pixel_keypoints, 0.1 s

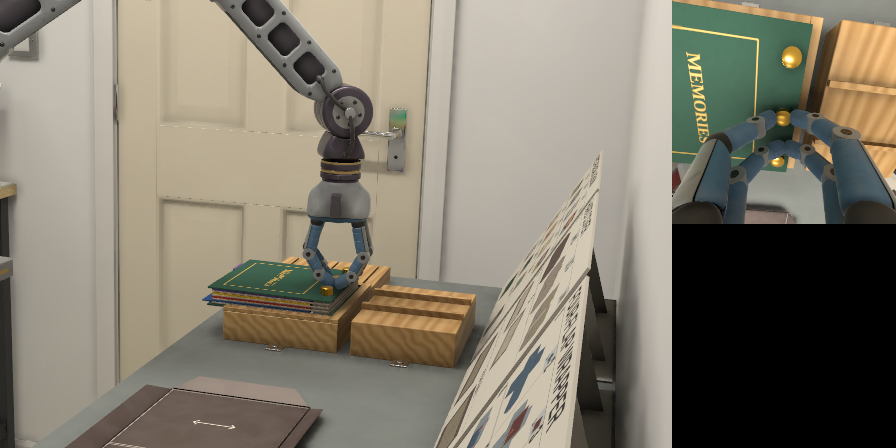R 1 81 1531, -4 98 20, 99 6 -11, 12, tips 19 -14 146, 18 14 146, -18 6 143, -18 -6 143. Camera 1304, 4 -98 -21

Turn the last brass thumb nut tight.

R498459503489575505499578500t500512495i500484493m500493497r500508496
